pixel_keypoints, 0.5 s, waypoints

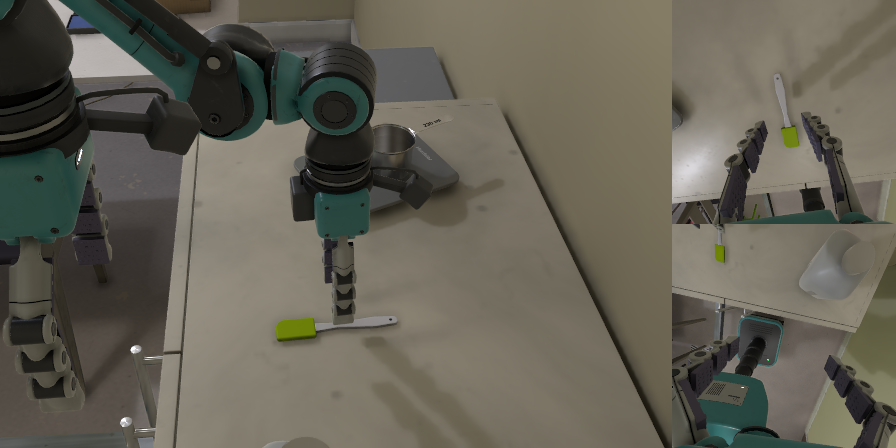R -169 68 505, -1 76 65, 9 65 -76, 116. L 2 72 849, 0 76 65, 15 65 -75, 53. Camera 668, 1 -76 -65

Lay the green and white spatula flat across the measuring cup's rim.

R202435500261546500229775500 L501479504505637503496568503
